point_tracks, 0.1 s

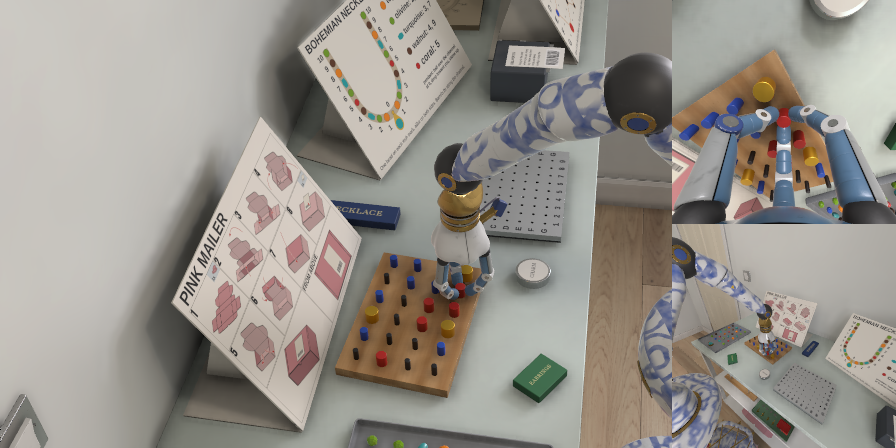R 203 101 1580, 9 72 68, 20 66 -72, 14, tips 0 -15 147, 13 7 148, -13 7 148. Camera 2017, -10 -73 -67
0: (459.1, 232.3, 1.498)
1: (456.4, 277.5, 1.593)
2: (462.5, 292.3, 1.568)
3: (0.000, -0.015, 0.147)
4: (0.013, 0.007, 0.148)
5: (-0.013, 0.007, 0.148)

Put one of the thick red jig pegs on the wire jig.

0: (458.9, 224.2, 1.487)
1: (457.4, 273.3, 1.576)
2: (461.0, 281.9, 1.562)
3: (0.000, -0.012, 0.144)
4: (0.007, 0.004, 0.144)
5: (-0.007, 0.004, 0.144)
